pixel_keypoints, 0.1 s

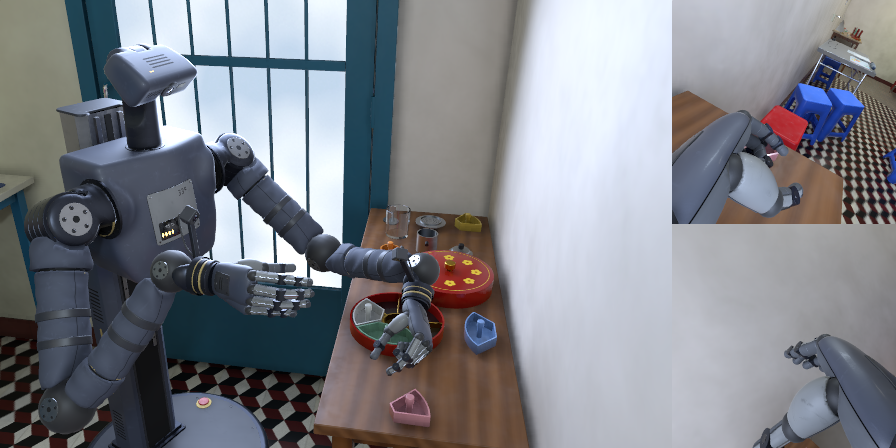R -64 86 949, 96 1 29, 28 17 -94, 96, tips 15 -12 123, 21 106 124, 4 106 125, -13 107 122, -28 104 102. L 92 261 1104, -71 69 -15, -52 -37 77, 22, tips 15 -21 124, 15 -73 126, 7 -43 74, -10 -40 66, -21 -39 60. Camera 786, 1 -90 -43

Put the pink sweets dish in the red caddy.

R387579500 L605644484559711473573726478t500500500i500500500m500500500r500500500l500500500
